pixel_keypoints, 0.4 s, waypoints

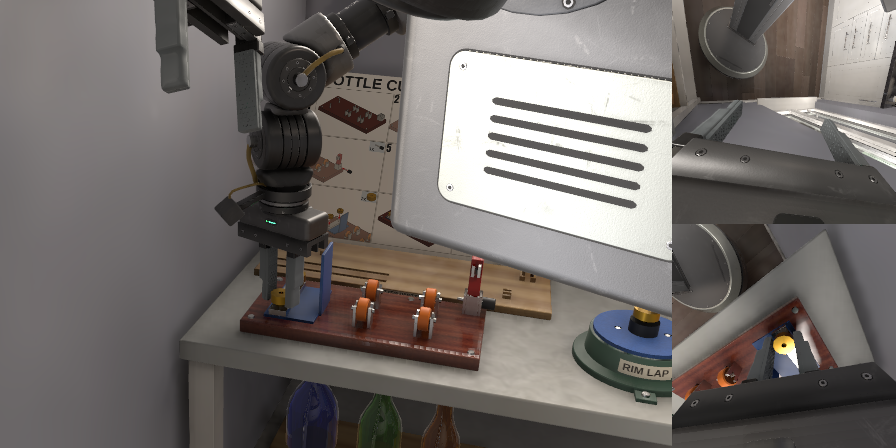R -72 91 1026, -5 93 35, -83 -23 51, 27. L -100 -104 647, 8 98 -19, -36 -15 -92, 110. Camera 1358, 5 -93 -35

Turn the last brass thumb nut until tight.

R448473500444612492446591508 L373127500
